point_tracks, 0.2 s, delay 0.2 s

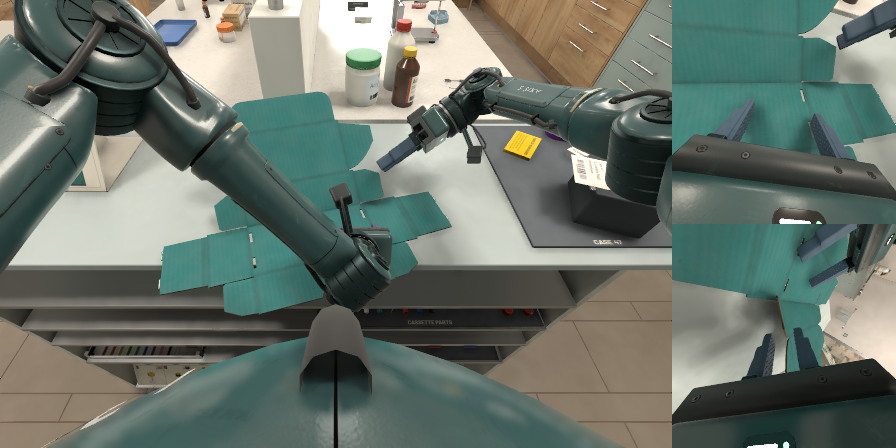R 95 -116 599, -79 55 28, -28 8 -96, 28. L 24 9 559, 0 -25 97, 100 1 0, 79. Base. Head 0 50. Camera 1349, 0 -65 -76
0: (439.8, 122.9, 0.566)
1: (386.1, 163.8, 0.622)
2: (382.9, 161.3, 0.576)
10: (352.1, 250.0, 0.443)
11: (376.2, 228.3, 0.559)
12: (320.9, 227.5, 0.559)
base: (0.000, 0.000, 0.000)
head: (0.000, 0.871)

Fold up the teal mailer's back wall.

0: (421.0, 136.1, 0.580)
1: (369.8, 174.7, 0.635)
2: (365.6, 173.0, 0.590)
10: (351.9, 254.1, 0.455)
11: (376.7, 235.4, 0.572)
12: (322.2, 234.6, 0.573)
